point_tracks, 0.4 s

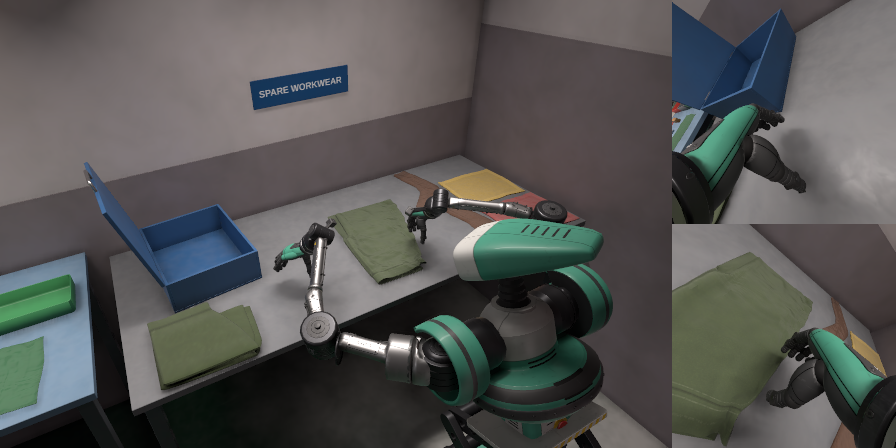R 298 39 1615, 4 84 55, -33 -51 80, 66, tips 15 6 124, 21 87 125, 4 87 125, -12 87 122, -27 86 110. L -131 154 1474, -1 82 57, 89 27 -37, 96, tips 15 11 123, 21 -103 125, 4 -105 125, -13 -105 122, -28 -103 103. Base. Camera 1003, -4 -84 -55
0: (418.3, 205.5, 1.549)
1: (421.9, 239.9, 1.581)
2: (410.7, 227.6, 1.649)
3: (0.015, 0.006, 0.124)
4: (0.021, 0.087, 0.125)
5: (0.004, 0.087, 0.125)
6: (-0.012, 0.087, 0.122)
7: (-0.027, 0.086, 0.110)
10: (294.2, 240.5, 1.405)
11: (310.8, 274.5, 1.452)
12: (281.3, 263.8, 1.496)
13: (0.015, 0.011, 0.123)
14: (0.021, -0.103, 0.125)
15: (0.004, -0.105, 0.125)
16: (-0.013, -0.105, 0.122)
17: (-0.028, -0.103, 0.103)
base: (0.000, 0.000, 0.000)

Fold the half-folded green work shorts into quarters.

0: (418.4, 206.9, 1.542)
1: (421.6, 240.5, 1.577)
2: (411.1, 229.7, 1.637)
3: (0.015, 0.011, 0.124)
4: (0.021, 0.082, 0.125)
5: (0.004, 0.083, 0.125)
6: (-0.012, 0.082, 0.122)
7: (-0.028, 0.086, 0.109)
10: (298.6, 240.2, 1.403)
11: (312.2, 274.0, 1.451)
12: (288.6, 263.8, 1.493)
13: (0.015, -0.003, 0.125)
14: (0.021, -0.093, 0.125)
15: (0.004, -0.093, 0.125)
16: (-0.013, -0.094, 0.122)
17: (-0.028, -0.096, 0.106)
